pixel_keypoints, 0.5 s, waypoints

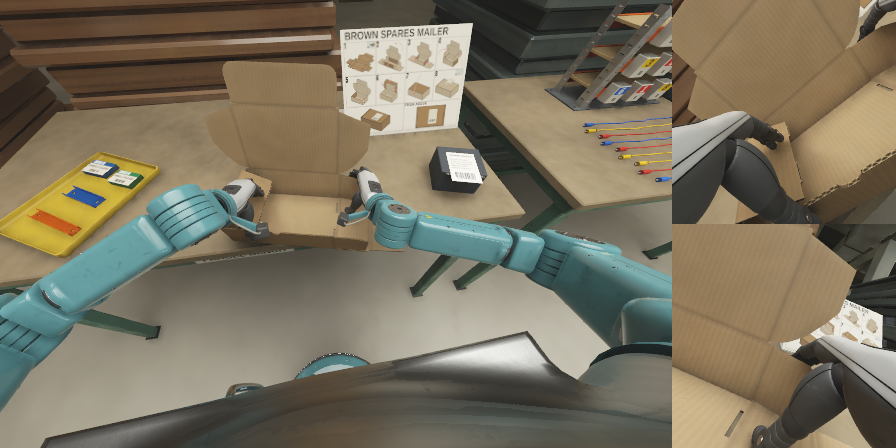R 39 -82 609, -37 10 92, 16 -97 17, 76, tips 16 3 122, 21 93 125, 4 93 125. L -186 -22 518, -1 42 91, 4 91 -42, 96, tips 16 8 123, 21 -106 124, 4 -107 125. Base. Head -10 56. Camera 1310, 0 -56 -83

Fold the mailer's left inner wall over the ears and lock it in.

R536440517512486514517431516t484487497i500501501m500500500 L400439503416519502422453502t500499500i500500500m500501499 B500500500
